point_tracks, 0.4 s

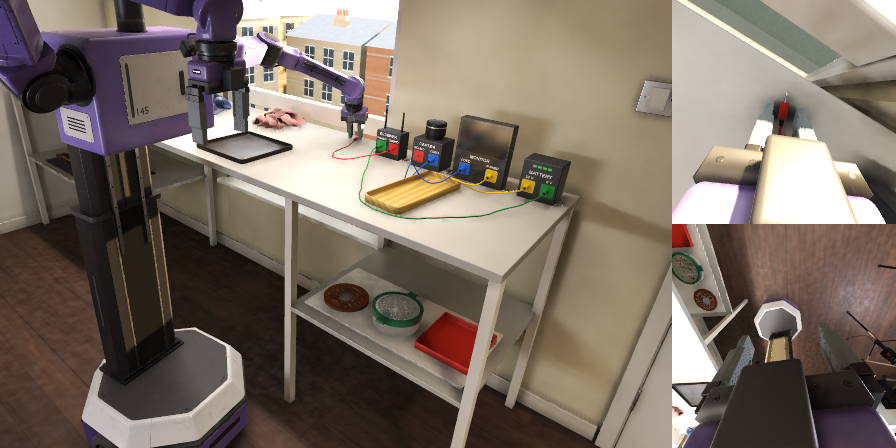R -208 -170 861, -5 89 45, -52 36 -77, 94. L 77 -349 1858, 8 68 73, 94 20 -28, 30. Base. Camera 537, 5 -89 -45
0: (216.4, 60.1, 0.807)
1: (241.6, 123.3, 0.905)
2: (196.8, 136.1, 0.816)
10: (353.2, 107.6, 1.770)
11: (360.8, 134.7, 1.851)
12: (348.6, 132.9, 1.865)
base: (0.000, 0.000, 0.000)

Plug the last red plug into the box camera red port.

0: (216.2, 60.0, 0.807)
1: (241.5, 123.2, 0.905)
2: (196.7, 136.0, 0.816)
10: (353.0, 110.0, 1.774)
11: (360.6, 137.0, 1.855)
12: (348.5, 135.1, 1.869)
